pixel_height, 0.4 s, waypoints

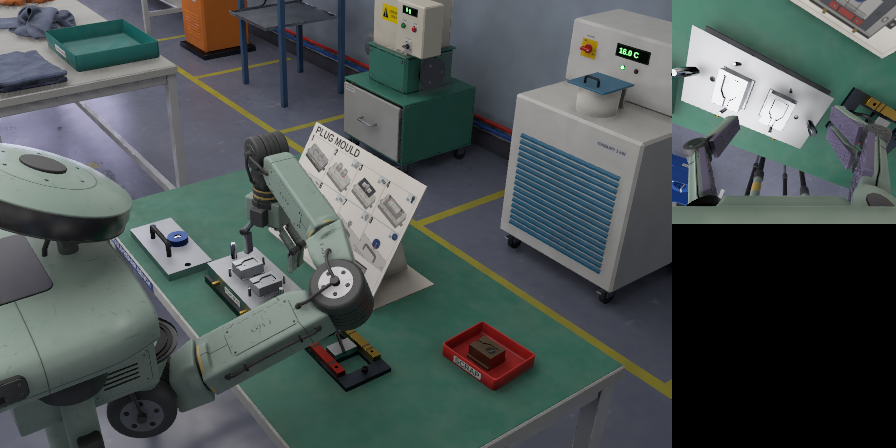R -134 856 1334, 0 100 1, 86 1 -50, 107. Base. Camera 984, 0 50 86, 100 0 0

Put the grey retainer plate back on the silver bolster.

R297274127499449500513 B500500500
